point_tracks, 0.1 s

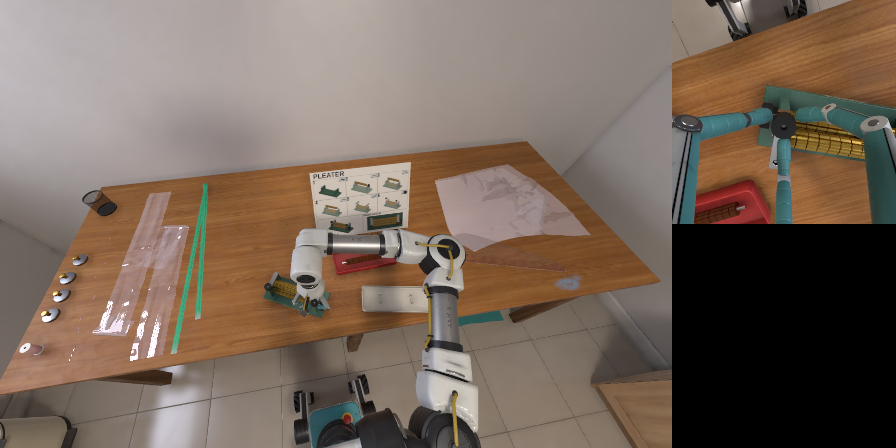R -75 273 869, 0 57 82, -79 -51 35, 29, tips 0 -21 200, 18 10 200, -19 11 200. Camera 1762, 0 -58 -82
0: (310.8, 289.2, 0.771)
1: (318.8, 306.0, 0.860)
2: (308.1, 297.1, 0.878)
3: (0.000, -0.021, 0.200)
4: (0.018, 0.010, 0.200)
5: (-0.019, 0.011, 0.200)

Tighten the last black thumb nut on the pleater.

0: (310.7, 289.3, 0.770)
1: (316.1, 304.5, 0.863)
2: (310.6, 298.8, 0.874)
3: (0.000, -0.012, 0.196)
4: (0.008, 0.004, 0.196)
5: (-0.008, 0.004, 0.196)
